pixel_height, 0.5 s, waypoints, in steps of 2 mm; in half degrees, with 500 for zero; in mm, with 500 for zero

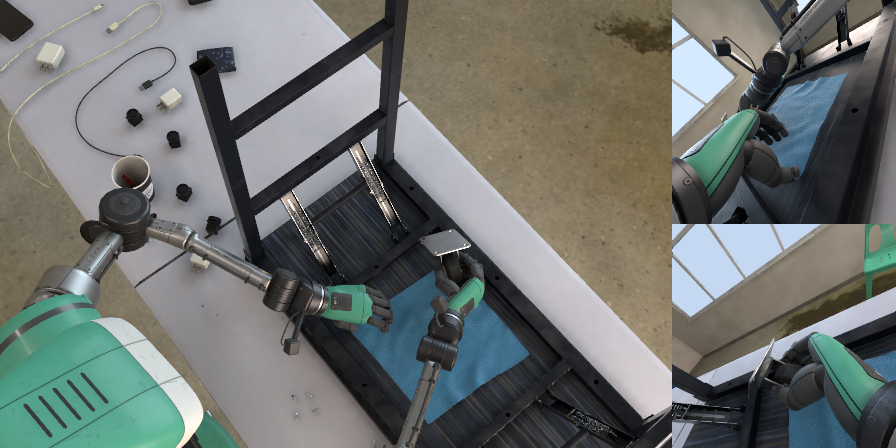R 207 1524 607, -28 40 87, 95 0 30, 32, tips 13 22 124, 18 69 125, 2 69 125, -14 69 121, -28 63 109. L 40 1558 482, 34 94 -1, -94 34 6, 50, tips 15 -15 125, 21 -79 125, 4 -79 125, -13 -80 121, -28 -82 109. Camera 2340, -1 91 41, 100 2 0

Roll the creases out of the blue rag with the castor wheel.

R452259408500500500485t504548478i502472489m501485494r501495499l500499500 L367326389500500500504t501504500i500499500m500500500l500500500
